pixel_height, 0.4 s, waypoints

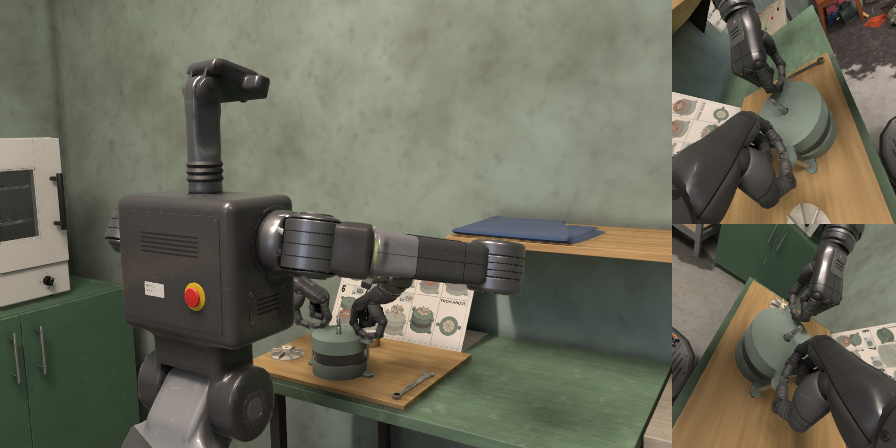R 63 491 1459, 1 100 0, -69 0 73, 2, tips 18 34 106, 19 57 108, 6 44 65, -10 40 58, -21 40 53. L -68 492 1547, -1 100 0, -97 -1 25, 1, tips 18 -34 106, 18 -57 108, 7 -43 65, -9 -40 58, -21 -40 52. Base. Camera 595, 0 15 99, 100 2 0

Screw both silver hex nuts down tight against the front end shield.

R368338104500579501498t501508496i501490494m500501498r499502498l500501499 L313329103499579500499t501490495i502510495m500499498r499499498l500499499 B500500500
